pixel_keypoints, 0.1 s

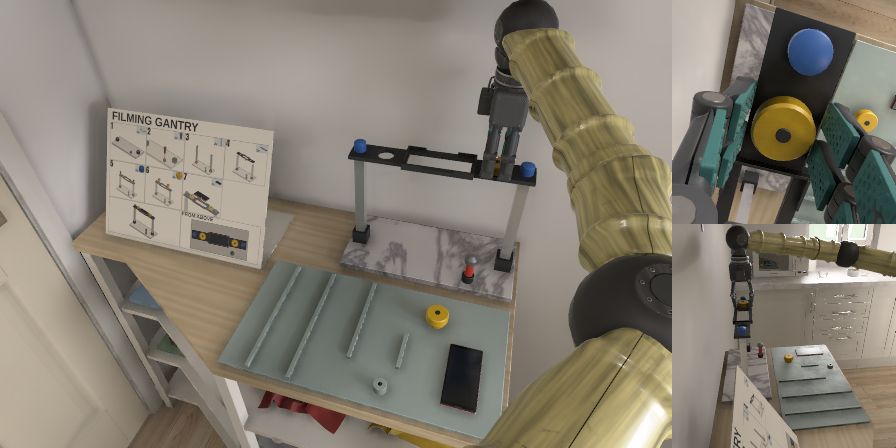R 290 -112 856, 4 75 66, -33 63 -70, 49. Camera 765, -5 -75 -66

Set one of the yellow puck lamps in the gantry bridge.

R673313500661389503658423497
